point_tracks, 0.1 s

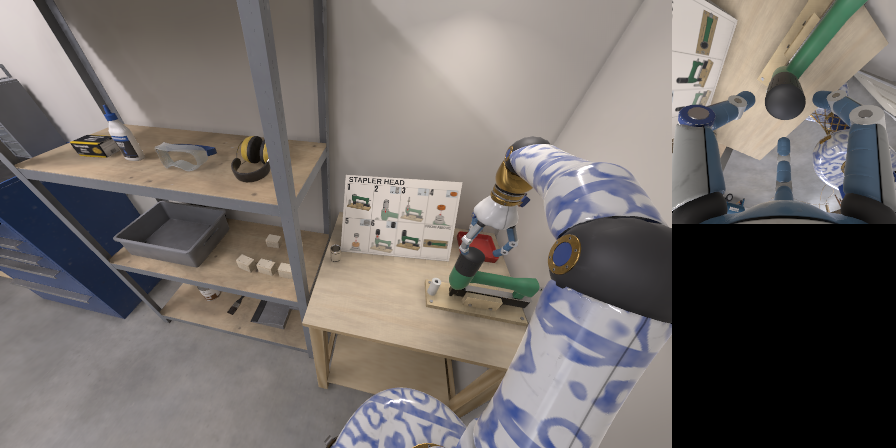R 378 55 639, 1 74 67, -8 67 -74, 74, tips 0 -45 147, 39 22 147, -39 22 147. Head 18 42. Camera 732, 0 -74 -67
0: (497.4, 208.0, 0.559)
1: (471.3, 231.3, 0.674)
2: (484.1, 257.1, 0.605)
3: (0.000, -0.045, 0.147)
4: (0.039, 0.022, 0.147)
5: (-0.039, 0.022, 0.147)
head: (0.316, 0.733)

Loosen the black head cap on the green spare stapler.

0: (497.2, 208.4, 0.560)
1: (471.2, 231.7, 0.675)
2: (483.8, 257.3, 0.606)
3: (0.000, -0.044, 0.147)
4: (0.038, 0.022, 0.147)
5: (-0.038, 0.022, 0.147)
